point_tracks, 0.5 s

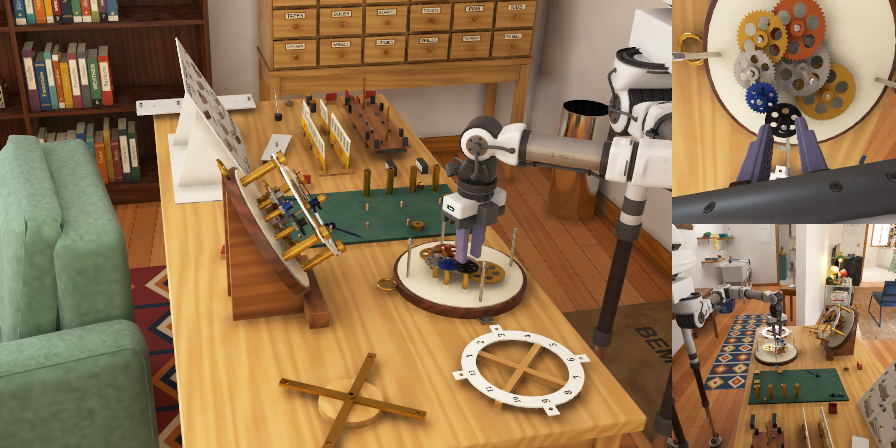R 241 53 1489, -2 88 47, 82 -25 51, 25. Base. Camera 848, 2 -88 -48
0: (474.5, 192.6, 1.433)
1: (458.4, 255.2, 1.478)
2: (476.7, 248.6, 1.501)
base: (0.000, 0.000, 0.000)

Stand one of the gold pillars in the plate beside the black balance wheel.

0: (466.0, 146.3, 1.468)
1: (450.0, 209.1, 1.512)
2: (469.1, 202.9, 1.536)
